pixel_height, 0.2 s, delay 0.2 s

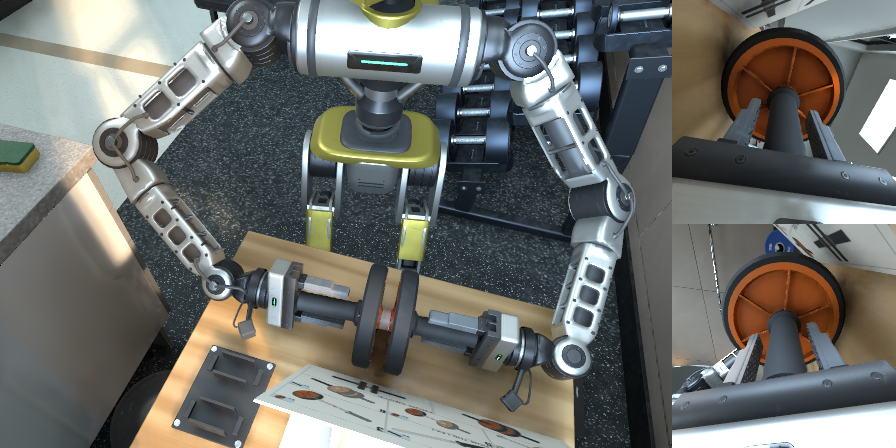R 15 678 370, 97 1 -24, -9 94 -34, 56. L 166 679 334, -97 -2 24, 2 -100 2, 56. Base. Camera 763, 1 78 63, 100 -1 0

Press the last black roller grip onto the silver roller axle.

R319301084 L453332083500500500500 B500500500
